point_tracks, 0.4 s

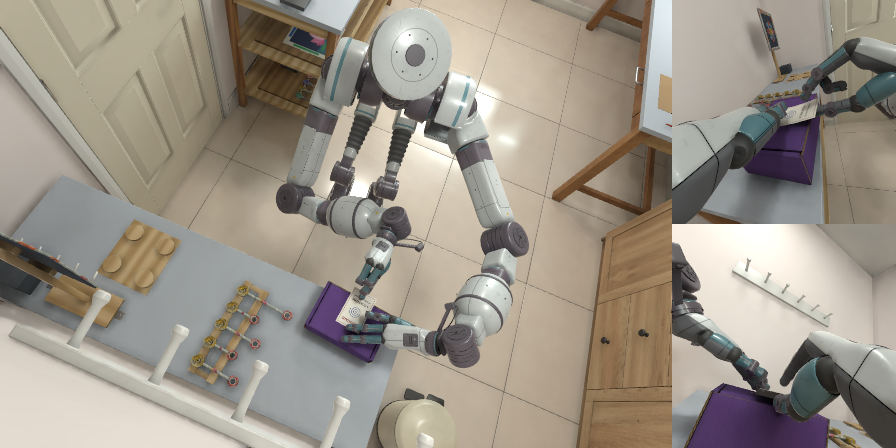R 83 201 1213, -41 91 8, -31 -6 -95, 6, tips 22 39 153, 24 77 155, 9 54 93. L 144 316 1241, -29 13 95, 96 2 29, 36, tips 72 -128 91, 37 -177 120, 5 -190 125. Base. Camera 1285, 12 -39 -91
0: (380.5, 254.7, 1.204)
1: (364.4, 291.3, 1.225)
2: (362.2, 292.2, 1.201)
3: (0.022, 0.039, 0.153)
4: (0.024, 0.077, 0.155)
5: (0.009, 0.054, 0.093)
10: (400.9, 333.8, 1.127)
11: (391.7, 328.2, 1.249)
12: (374.5, 329.2, 1.232)
13: (0.072, -0.128, 0.091)
14: (0.037, -0.177, 0.120)
15: (0.005, -0.190, 0.125)
base: (0.000, 0.000, 0.000)

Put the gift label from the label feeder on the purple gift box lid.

0: (381.0, 254.0, 1.206)
1: (364.8, 290.6, 1.227)
2: (362.7, 291.5, 1.203)
3: (0.022, 0.039, 0.154)
10: (399.4, 334.7, 1.130)
11: (390.9, 328.6, 1.251)
12: (374.8, 329.8, 1.238)
13: (0.073, -0.127, 0.091)
14: (0.037, -0.176, 0.120)
15: (0.001, -0.185, 0.131)
